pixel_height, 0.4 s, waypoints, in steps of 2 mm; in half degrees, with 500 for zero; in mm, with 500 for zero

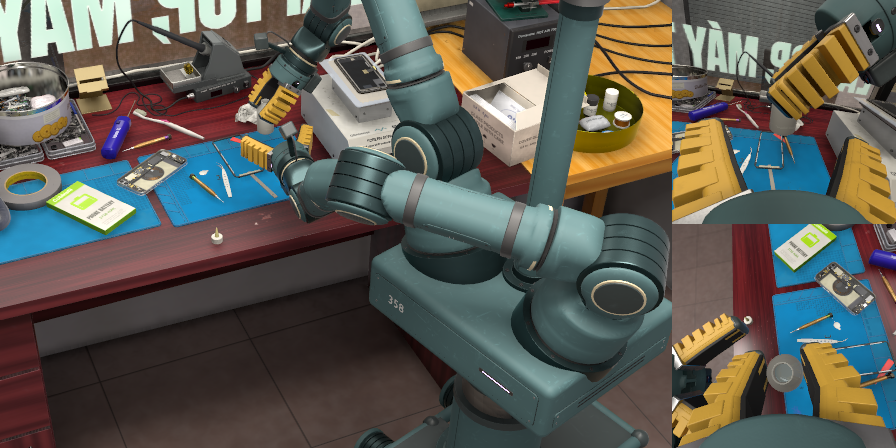R -94 1101 1742, -57 78 -26, -41 0 91, 30. L -73 1134 1697, -38 0 92, 92 0 38, 79. Camera 2053, 2 62 79, 100 -3 0

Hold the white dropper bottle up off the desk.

R263107476500500500495 L266125459500500500472
